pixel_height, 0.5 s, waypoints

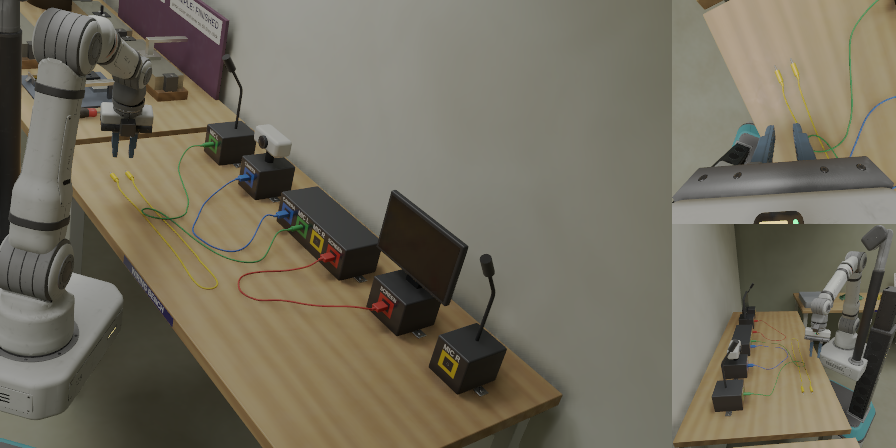R -320 895 1728, -6 98 20, 96 0 30, 25. Base. Camera 1027, 10 49 86, 98 -20 0

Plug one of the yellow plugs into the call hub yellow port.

R130162045510466504500
